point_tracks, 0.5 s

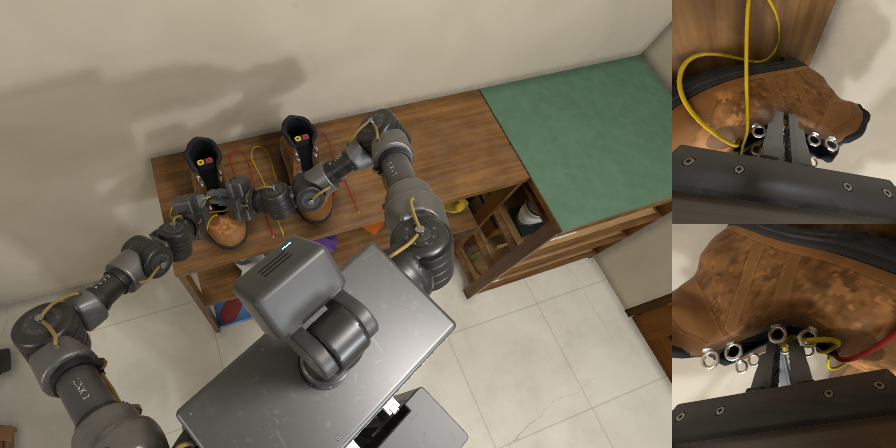R -332 -74 1203, -90 -8 43, 15 86 49, 12. L -365 -64 1193, 1 -50 87, -15 -86 -49, 4. Base. Camera 1196, 10 -42 -90
0: (248.7, 198.3, 1.151)
1: (210.9, 190.3, 1.195)
2: (214.4, 200.9, 1.211)
10: (186.0, 221.4, 1.089)
11: (198.0, 195.3, 1.187)
12: (200.7, 203.4, 1.199)
base: (0.000, 0.000, 0.000)

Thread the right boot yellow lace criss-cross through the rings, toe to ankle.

0: (248.8, 198.6, 1.150)
1: (211.1, 190.6, 1.194)
2: (214.5, 201.2, 1.209)
10: (175.9, 221.5, 1.077)
11: (189.4, 197.2, 1.179)
12: (191.1, 204.1, 1.188)
